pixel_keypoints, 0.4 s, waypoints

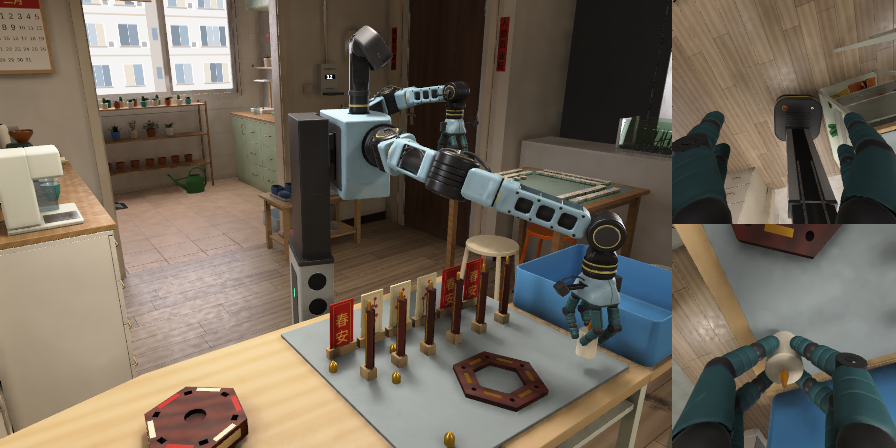R 508 223 993, 2 95 31, -24 -29 92, 9, tips 19 -12 130, 19 13 130, -19 15 131, -19 -15 131. L 406 -234 1726, 1 95 32, 24 30 -92, 112, tips 19 66 131, 19 -66 131, -19 -66 131, -19 66 131. Base. Camera 620, -1 -95 -32

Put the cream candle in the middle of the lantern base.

R759582500753667505746660496t499508497i500486494m500484494r500515494 L616347501623404501606394500 B494499488
